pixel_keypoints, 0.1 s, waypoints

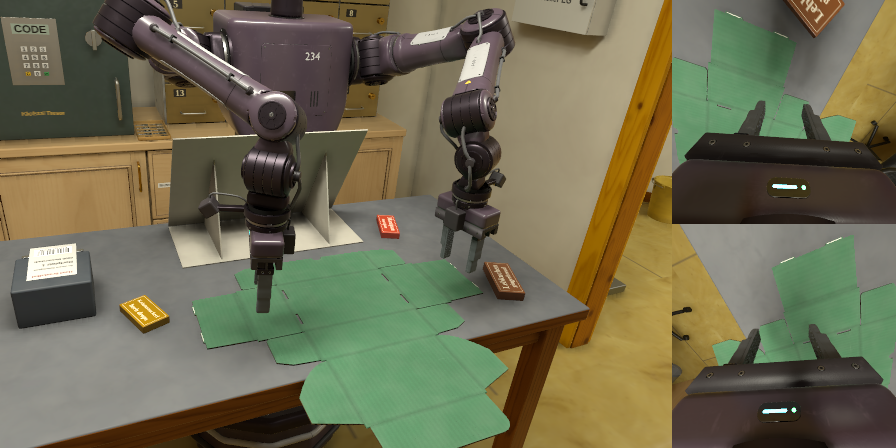R -121 109 859, -12 89 43, -17 -45 88, 70. L 235 66 1013, -6 88 46, 61 40 -69, 53. Base. Camera 593, 8 -89 -44

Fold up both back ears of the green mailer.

R428545499424654519423627479 L637502506633590519620578492 B500500500
